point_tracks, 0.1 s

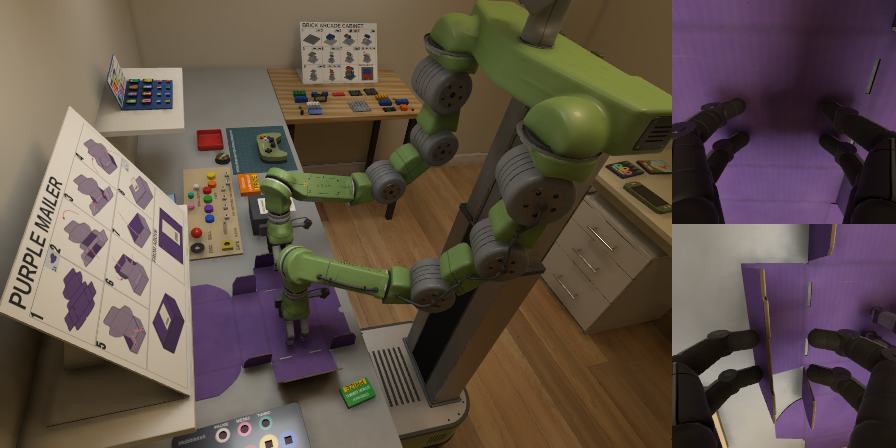R -161 108 1213, -6 82 57, 30 56 -77, 39, tips 19 -27 131, 18 28 131, -18 28 131, -18 -28 131. L -118 272 1120, -13 72 68, 28 68 -67, 69, tips 18 42 146, 18 -43 146, -18 -43 147, -18 45 146. Base. Camera 1767, 11 -73 -68
0: (278.4, 226.7, 1.144)
1: (277.1, 254.3, 1.235)
2: (281.2, 267.1, 1.190)
3: (0.019, -0.027, 0.131)
4: (0.018, 0.028, 0.131)
5: (-0.018, 0.028, 0.131)
6: (-0.018, -0.028, 0.131)
10: (293.5, 298.1, 1.039)
11: (294.5, 339.6, 1.090)
12: (287.4, 311.2, 1.150)
13: (0.018, 0.042, 0.146)
14: (0.018, -0.043, 0.146)
15: (-0.018, -0.043, 0.147)
16: (-0.018, 0.045, 0.146)
base: (0.000, 0.000, 0.000)

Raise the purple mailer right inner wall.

0: (276.4, 230.0, 1.171)
1: (275.6, 256.6, 1.263)
2: (279.6, 269.5, 1.217)
3: (0.019, -0.028, 0.131)
5: (-0.018, 0.028, 0.130)
10: (294.2, 302.5, 1.051)
11: (296.5, 345.7, 1.097)
12: (288.3, 314.1, 1.166)
13: (0.018, 0.050, 0.148)
14: (0.018, -0.048, 0.147)
15: (-0.018, -0.049, 0.146)
16: (-0.018, 0.040, 0.149)
